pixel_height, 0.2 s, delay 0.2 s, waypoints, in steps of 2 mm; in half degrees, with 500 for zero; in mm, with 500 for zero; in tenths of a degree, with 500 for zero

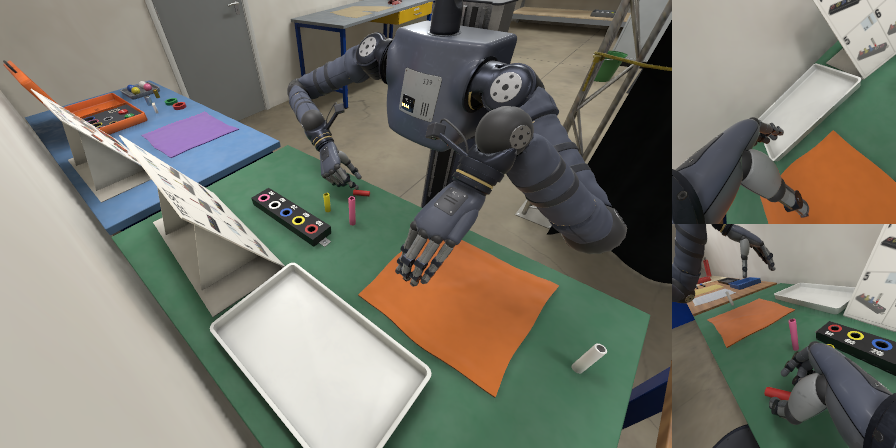R 27 530 746, 69 70 -16, -22 0 -98, 22, tips 15 21 124, 15 72 126, 6 43 75, -10 40 66, -21 39 60. L 133 414 355, 0 100 0, 80 0 60, 96, tips 15 12 123, 21 -106 124, 4 -106 125, -13 -107 122, -28 -104 102. Base. Camera 1401, -4 68 73, 100 6 0

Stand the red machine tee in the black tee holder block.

R356187423501500501501t500500500i500500500m500501500r500501500l500500500 L426252494 B500500500
